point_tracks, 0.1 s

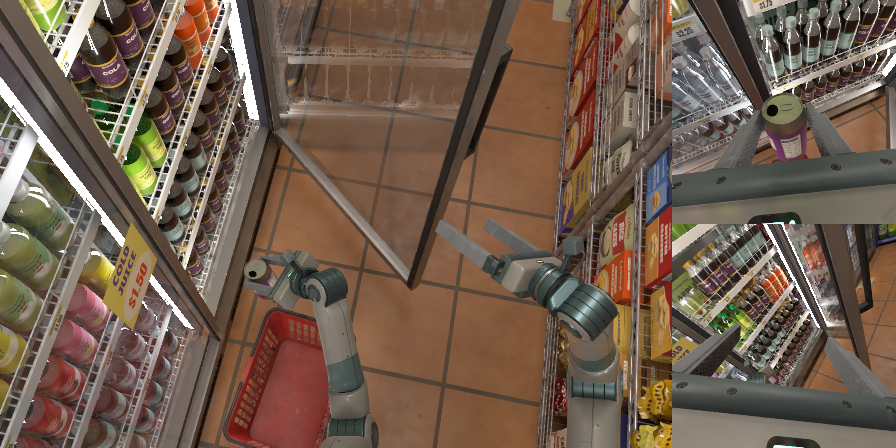R 239 7 1189, -58 -50 64, 75 -2 66, 128. L -187 117 1594, -65 -7 75, 49 -80 35, 65. Camera 2247, 0 -40 -91
0: (518.3, 262.8, 1.112)
1: (441.4, 227.8, 1.140)
2: (492.0, 225.7, 1.238)
10: (287.2, 277.9, 1.503)
11: (266.7, 257.2, 1.609)
12: (248.1, 286.1, 1.579)

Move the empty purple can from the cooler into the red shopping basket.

0: (514.3, 268.0, 1.137)
1: (439.1, 233.7, 1.164)
2: (488.8, 231.2, 1.263)
10: (288.0, 281.7, 1.527)
11: (267.5, 261.4, 1.633)
12: (249.7, 289.2, 1.604)
